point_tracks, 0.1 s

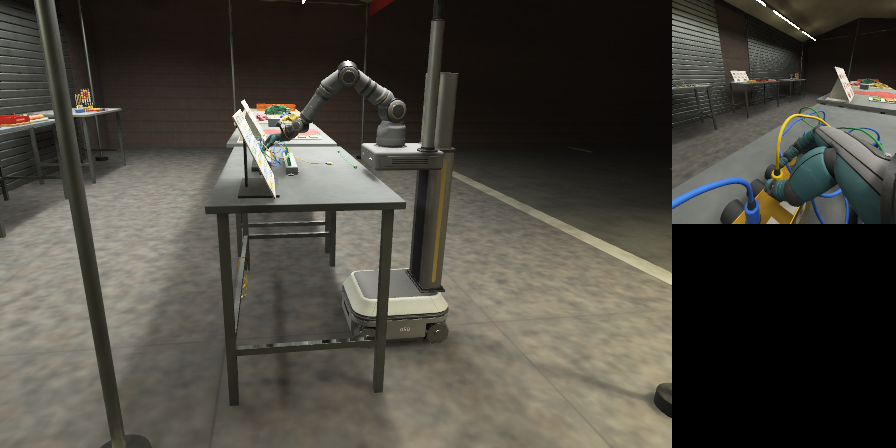R -340 -358 2043, -70 72 1, -39 -38 84, 10, tips 13 23 104, 13 55 105, 6 36 61. Base. Camera 1203, 2 -95 -31
0: (280.7, 128.9, 2.042)
1: (263.7, 147.9, 2.030)
2: (262.1, 146.4, 2.055)
3: (0.013, 0.023, 0.104)
4: (0.013, 0.055, 0.105)
5: (0.006, 0.036, 0.061)
base: (0.000, 0.000, 0.000)

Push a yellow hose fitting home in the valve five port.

0: (280.5, 127.9, 2.035)
1: (263.5, 147.1, 2.028)
2: (261.9, 145.3, 2.053)
4: (0.012, 0.055, 0.105)
5: (0.006, 0.036, 0.062)
